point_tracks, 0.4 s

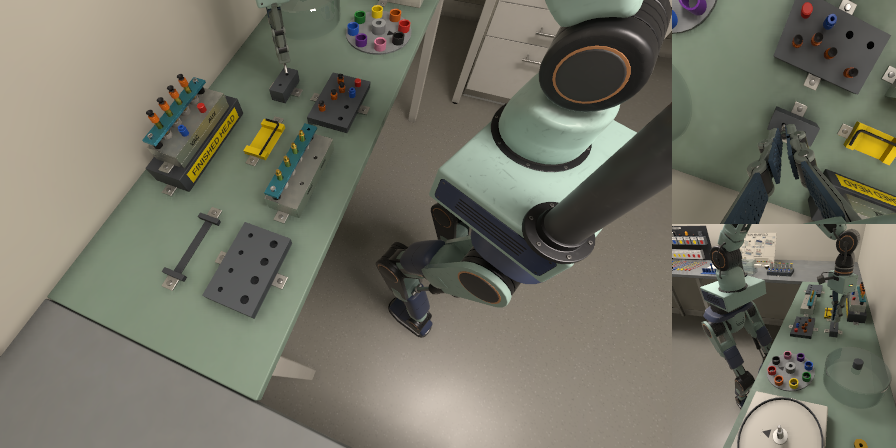R -118 -377 723, 5 43 90, 28 86 -43, 8. Camera 1430, -5 -44 -90
0: (268.8, -8.1, 0.615)
1: (279.8, 46.2, 0.729)
2: (282.5, 54.5, 0.717)

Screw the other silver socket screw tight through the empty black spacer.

0: (268.3, -17.6, 0.567)
1: (278.8, 44.2, 0.678)
2: (284.9, 48.7, 0.671)
